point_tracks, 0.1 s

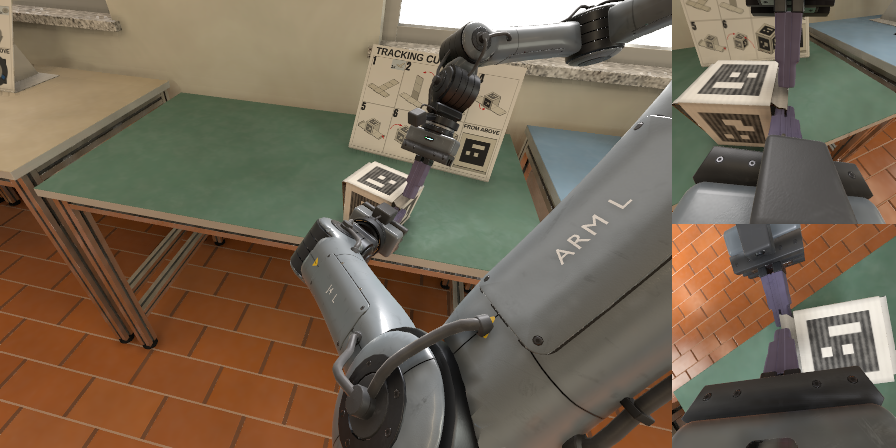R 151 -65 712, -35 90 26, -79 -43 44, 0. L 124 -18 713, 53 -28 80, 77 56 -31, 2. Base. Camera 535, 4 -76 -65
0: (434.5, 133.5, 0.680)
1: (414.0, 192.9, 0.707)
2: (405.3, 189.0, 0.716)
10: (369.5, 231.9, 0.617)
11: (400.5, 217.0, 0.710)
12: (391.6, 211.1, 0.717)
base: (0.000, 0.000, 0.000)

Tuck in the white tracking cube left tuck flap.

0: (433.5, 135.6, 0.683)
1: (413.6, 194.8, 0.710)
2: (404.8, 190.9, 0.719)
10: (368.5, 231.2, 0.618)
11: (399.8, 216.3, 0.710)
12: (391.5, 211.2, 0.717)
